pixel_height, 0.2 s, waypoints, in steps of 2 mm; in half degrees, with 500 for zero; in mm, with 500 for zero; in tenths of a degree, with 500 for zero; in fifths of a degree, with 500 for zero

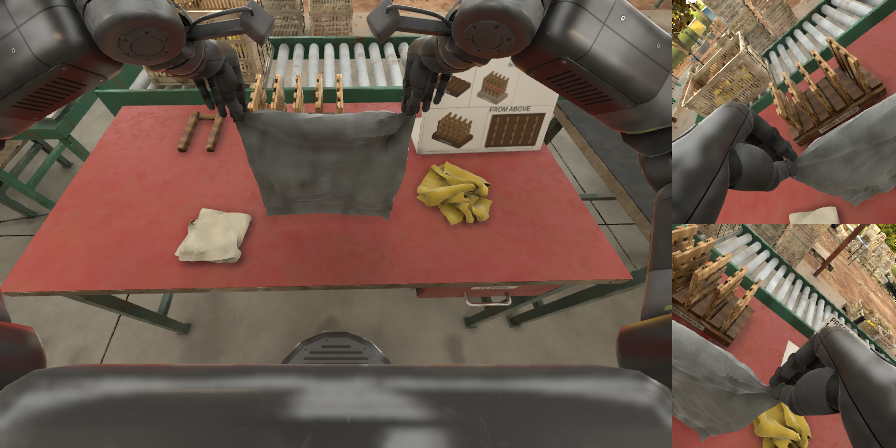R 128 271 405, 0 100 9, -3 -9 100, 0, tips 15 42 125, 22 51 126, 4 48 126, -13 47 122, -28 49 110. L -164 270 392, 0 100 9, 4 9 -100, 0, tips 16 -41 125, 21 -53 126, 5 -48 126, -13 -47 122, -28 -49 109. Base. Head 0 57. Camera 1415, 0 85 53, 100 0 0

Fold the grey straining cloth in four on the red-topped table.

R411119568497500500500t507544472i496473485m501486492r500501500l500500500 L237124568497500500500t506455471i498527486m500514491r500500500l500500500 B500500500 E501500
